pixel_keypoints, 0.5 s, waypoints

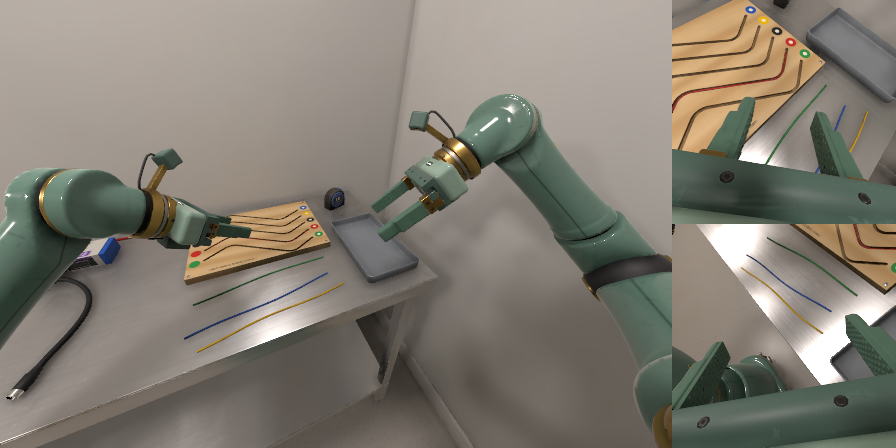R 79 -12 381, -74 59 31, 7 -39 92, 110. L -200 5 438, 45 14 88, 83 32 -47, 54. Camera 402, 0 -82 -57

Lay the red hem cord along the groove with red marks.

done
